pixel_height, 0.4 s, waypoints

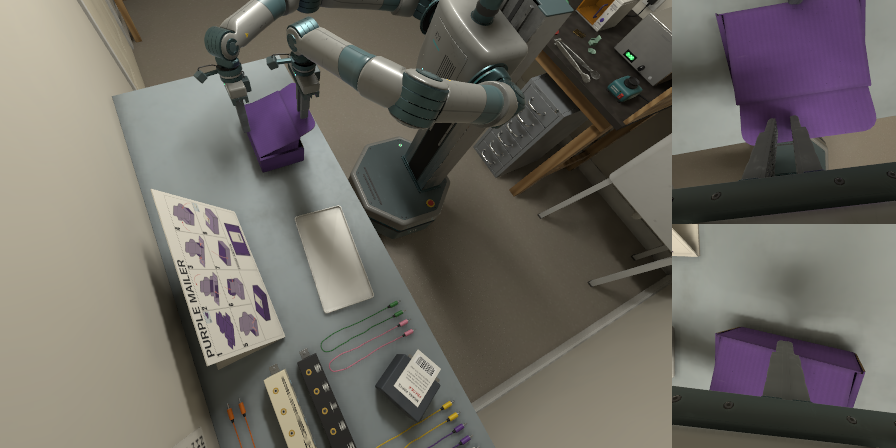R -203 871 687, 12 95 -28, -38 31 87, 0. L -20 807 718, -1 100 0, -40 0 92, 20. Base. Camera 960, 10 92 38, 99 -11 0

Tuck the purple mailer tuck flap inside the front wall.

R245128083500500500500 L307117111500500500500 B500500500
